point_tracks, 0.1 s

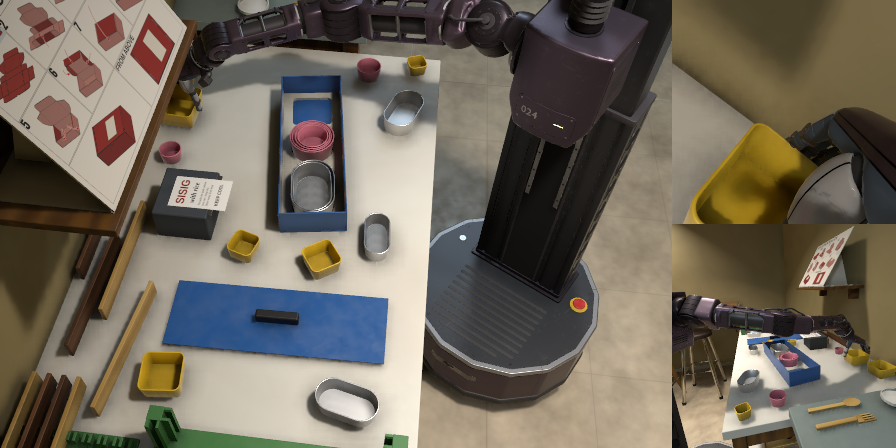R -357 -273 1657, -10 65 76, -98 -19 4, 81, tips 16 -13 102, 18 90 104, 3 86 106, -11 86 102, -24 81 89. Base. Camera 1196, 0 -61 -79
0: (171.9, 57.7, 1.566)
1: (197.5, 105.5, 1.655)
2: (153.9, 97.3, 1.659)
3: (0.016, -0.013, 0.102)
4: (0.018, 0.090, 0.104)
5: (0.003, 0.086, 0.106)
6: (-0.011, 0.086, 0.102)
7: (-0.024, 0.081, 0.089)
base: (0.000, 0.000, 0.000)

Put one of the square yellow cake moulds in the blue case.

0: (180.6, 48.6, 1.548)
1: (204.6, 96.9, 1.637)
2: (163.4, 89.7, 1.640)
3: (0.010, 0.005, 0.104)
4: (0.017, 0.069, 0.109)
5: (0.003, 0.073, 0.106)
6: (-0.010, 0.079, 0.102)
7: (-0.024, 0.080, 0.090)
